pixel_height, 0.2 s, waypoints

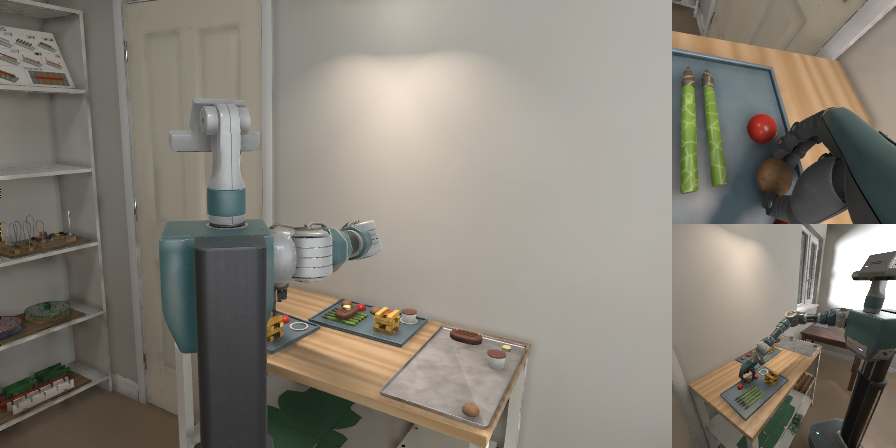R -202 661 1584, -2 100 -2, -25 2 97, 30, tips 15 22 125, 24 67 126, 6 67 125, -10 41 61, -21 40 55. Base. Camera 691, 1 22 98, 100 -3 0

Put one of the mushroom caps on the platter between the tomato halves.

R271312024500500500485t501505499i500497500m500499499r500500500l500500500 B500500500
